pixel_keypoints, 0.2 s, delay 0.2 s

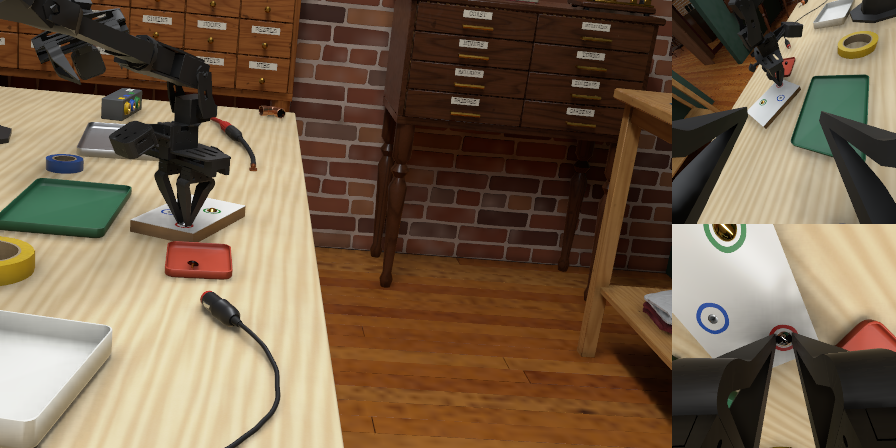R -216 -10 1296, -9 95 29, 74 26 -62, 14. L -372 -239 1440, 46 73 -51, -89 39 -24, 66. Camera 422, 10 -95 -29

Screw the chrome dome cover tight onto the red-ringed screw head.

R350364500342484501351493500 L240201500
